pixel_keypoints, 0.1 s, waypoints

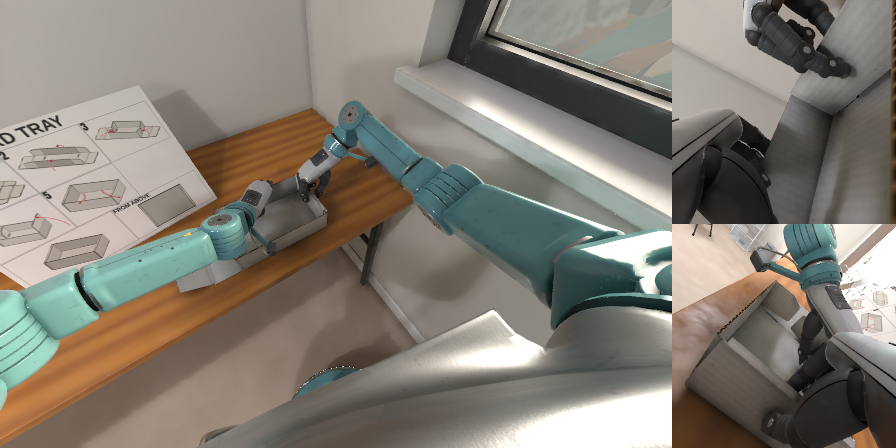R -66 -72 646, -16 62 77, -87 29 -41, 0, tips 16 38 124, 16 59 124, 7 45 60. L -195 -59 647, -19 7 98, -30 95 -13, 53, tips 2 -1 123, 12 -96 125, 6 -43 74. Base. Camera 528, 0 -58 -82

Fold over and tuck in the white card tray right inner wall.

R478411522478463518471466519t500508497i500497499m500500503 L423460525424488522433455520t513500501i502505501m500500499 B500500500
